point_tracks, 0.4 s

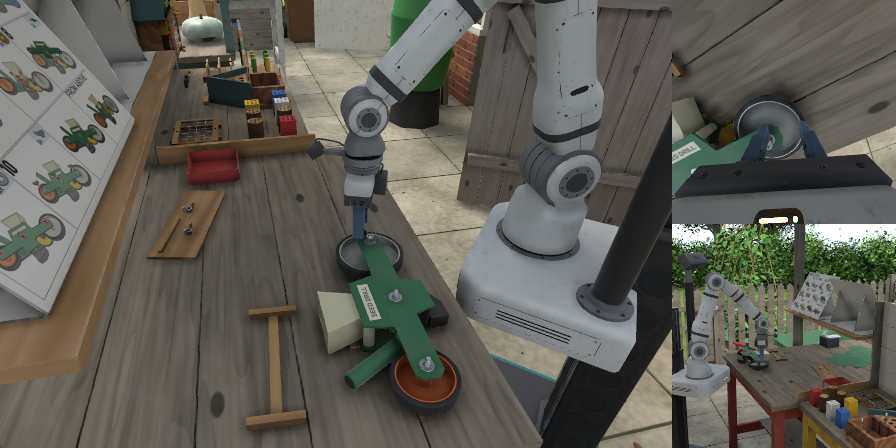R 47 0 850, 0 82 57, 18 -56 81, 43. Base. Camera 568, 0 -82 -57
0: (361.3, 167.2, 0.782)
1: (357.1, 232.4, 0.825)
2: (361.6, 214.1, 0.876)
base: (0.000, 0.000, 0.000)

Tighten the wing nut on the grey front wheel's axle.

0: (381.4, 165.8, 0.788)
1: (378.5, 230.6, 0.831)
2: (377.4, 212.3, 0.882)
